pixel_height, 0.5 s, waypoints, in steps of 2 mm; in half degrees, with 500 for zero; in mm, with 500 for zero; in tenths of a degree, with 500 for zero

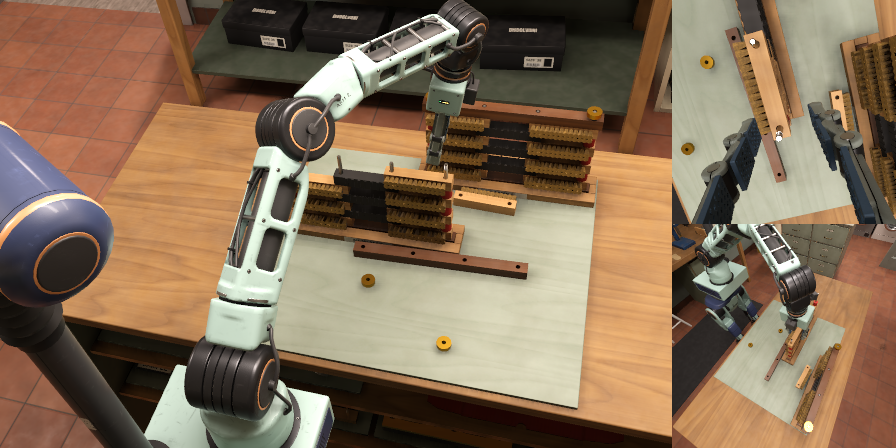R 84 1018 1050, -14 99 6, 28 -2 96, 52. Base. Camera 2131, -8 76 65, 99 11 0

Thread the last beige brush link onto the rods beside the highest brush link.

R486152521514505486497 B500500500
